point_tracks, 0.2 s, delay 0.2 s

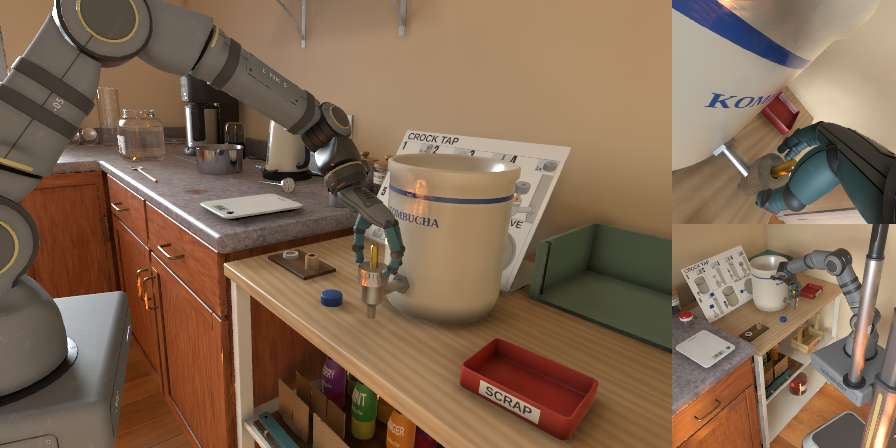R 58 57 642, -3 96 28, 67 23 -70, 49, tips 13 9 105, 20 70 106, 5 70 105. Base. Camera 1203, 3 -96 -28
0: (378.5, 182.0, 0.608)
1: (357.5, 254.6, 0.666)
2: (391.4, 267.8, 0.618)
3: (0.013, 0.009, 0.105)
4: (0.020, 0.070, 0.106)
5: (0.005, 0.070, 0.105)
base: (0.000, 0.000, 0.000)

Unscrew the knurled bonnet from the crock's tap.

0: (377.9, 193.4, 0.613)
1: (357.1, 264.5, 0.671)
2: (390.7, 278.5, 0.622)
